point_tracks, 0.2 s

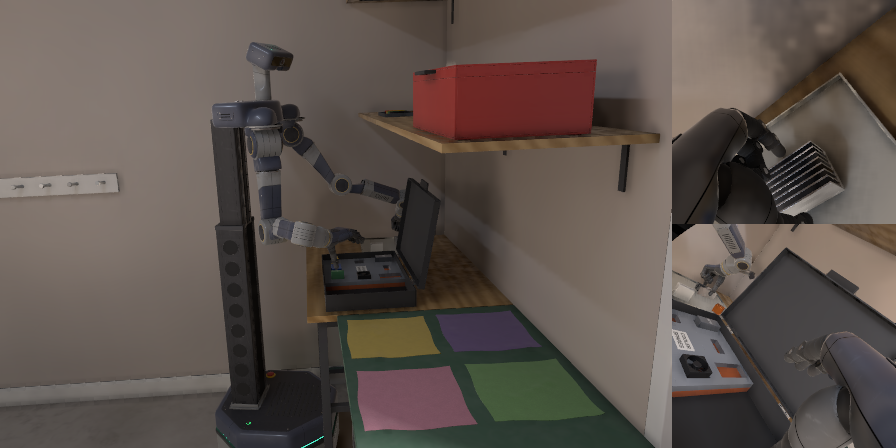R 32 96 1724, 38 71 60, 53 -69 49, 96, tips 15 -12 123, 21 106 124, 4 106 125, -13 107 122, -28 104 102. L 321 62 2473, 4 97 25, 4 24 -97, 39, tips 15 -9 124, 15 -84 125, 6 -44 74, -10 -40 66, -21 -39 60. Base. Camera 721, -4 -97 -25
0: (330.8, 226.4, 1.653)
1: (335.4, 264.7, 1.696)
2: (353.7, 239.5, 1.753)
3: (0.015, -0.012, 0.123)
4: (0.021, 0.106, 0.124)
5: (0.004, 0.106, 0.125)
6: (-0.013, 0.107, 0.122)
7: (-0.028, 0.104, 0.102)
10: (402.3, 211.4, 2.444)
11: (403.6, 237.7, 2.445)
12: (401.5, 234.3, 2.502)
13: (0.015, -0.009, 0.124)
14: (0.015, -0.084, 0.125)
15: (0.006, -0.044, 0.074)
16: (-0.010, -0.040, 0.066)
17: (-0.021, -0.039, 0.060)
base: (0.000, 0.000, 0.000)

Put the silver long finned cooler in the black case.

0: (330.7, 226.4, 1.653)
1: (335.3, 264.7, 1.696)
2: (353.6, 239.5, 1.752)
10: (402.1, 212.8, 2.445)
11: (403.4, 239.0, 2.446)
12: (401.4, 235.6, 2.503)
13: (0.015, -0.010, 0.124)
14: (0.015, -0.083, 0.126)
